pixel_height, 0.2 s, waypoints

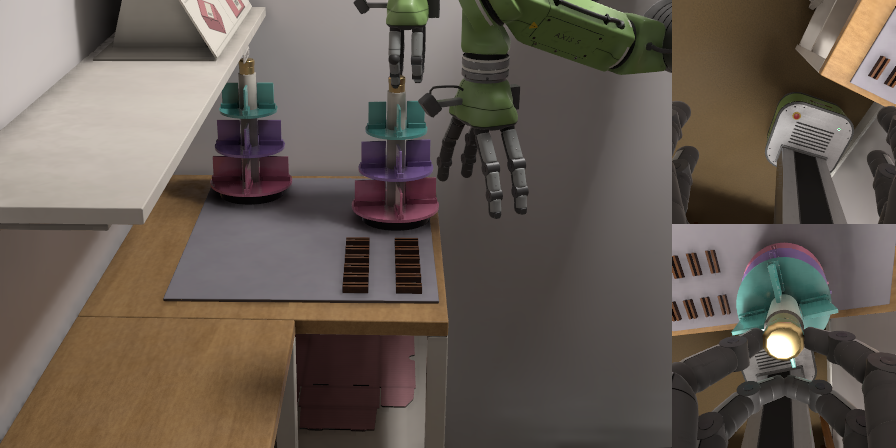R 118 455 1794, 1 100 0, 15 0 99, 22, tips 19 -19 146, 18 19 146, -18 5 141, -18 -5 141. L 187 489 1337, 0 100 0, -36 0 93, 126, tips 18 74 147, 18 -74 147, -18 -74 147, -18 74 147. Base. Camera 721, 0 37 93, 100 1 0

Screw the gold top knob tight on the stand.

R405078265501553500485t500524490i500467484m500484492r500516492 L479186232
